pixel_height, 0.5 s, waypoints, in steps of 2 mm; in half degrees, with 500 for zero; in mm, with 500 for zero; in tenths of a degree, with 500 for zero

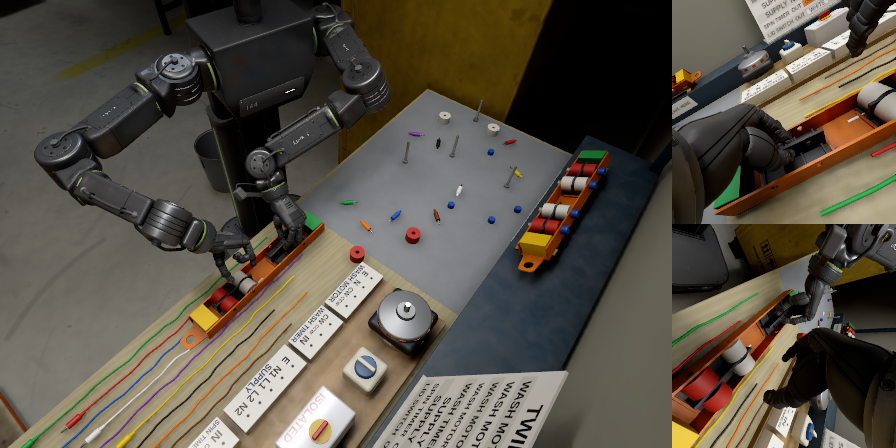R -193 779 477, 28 87 -40, 64 14 75, 30, tips 13 10 105, 12 68 105, 5 36 62, -9 34 56, -18 33 50. L -114 853 597, -12 96 -24, -80 5 60, 0, tips 12 -32 104, 20 -44 105, 5 -45 105, -9 -36 47, -18 -35 43. Base. Camera 1748, 1 79 61, 100 -1 0

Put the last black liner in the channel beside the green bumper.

R241269485499500500501t500499500i500500500m500500499l500500500 L286242446494500505503t500502500i500498500m500499500r500501501l501501501 B500501500
